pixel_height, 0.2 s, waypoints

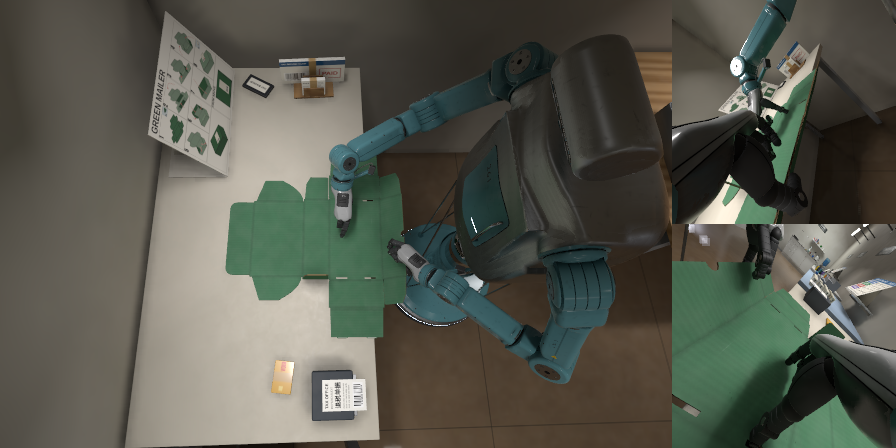R 57 1204 420, -1 100 -3, -7 -3 -100, 70, tips 15 -13 123, 14 99 125, 6 44 75. L 214 1176 285, -29 95 13, 61 29 -74, 31, tips 17 -15 108, 16 -77 107, 6 -44 75. Base. Camera 1218, 3 95 32, 100 -3 0

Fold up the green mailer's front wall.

R343219001499499499485t496519504i502491502m500500500 L386256064500500500497t498498498i500500500m500500500 B500500500
